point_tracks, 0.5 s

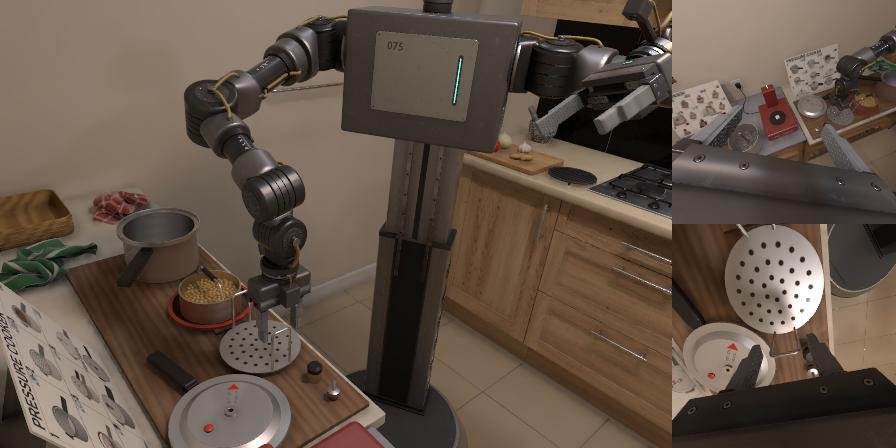R -109 200 976, -5 89 44, 78 -24 58, 62. L 309 -131 662, -82 57 -9, -21 -16 96, 110. Base. Camera 1584, 5 -89 -45
0: (278.6, 274.1, 0.923)
1: (260.0, 334.9, 0.953)
2: (295.9, 319.5, 1.000)
10: (642.2, 72.4, 0.672)
11: (541.8, 124.1, 0.724)
12: (608.6, 120.8, 0.599)
base: (0.000, 0.000, 0.000)

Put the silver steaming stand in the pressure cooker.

0: (278.3, 286.8, 0.935)
1: (260.0, 346.6, 0.965)
2: (295.5, 330.9, 1.012)
10: (641.9, 72.2, 0.672)
11: (541.5, 124.0, 0.724)
12: (608.3, 120.6, 0.599)
